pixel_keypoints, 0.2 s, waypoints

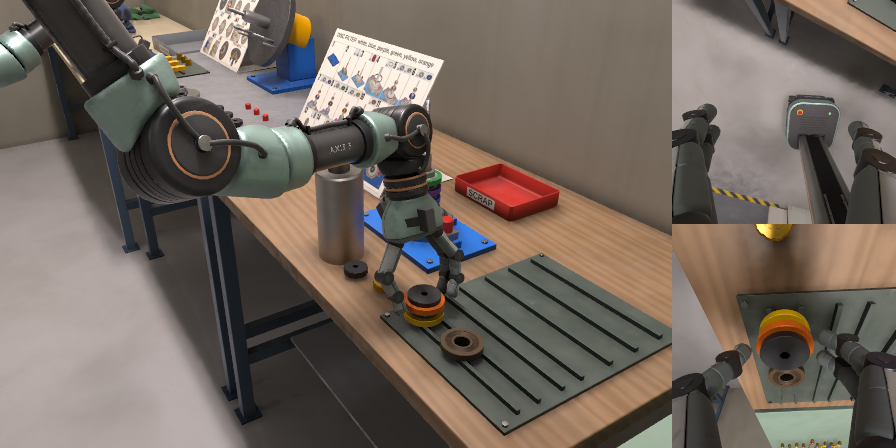R 125 100 853, 18 95 24, 86 -27 43, 66, tips 0 -42 145, 12 40 147, -12 41 147. L -434 -235 1233, 3 88 48, 76 29 -58, 126, tips 0 75 145, 12 -74 147, -12 -74 147. Base. Camera 550, -3 -88 -48

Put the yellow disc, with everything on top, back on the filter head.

R572498509559633508609602510t500500500i500500500m500501500 L278241500311339500271320500
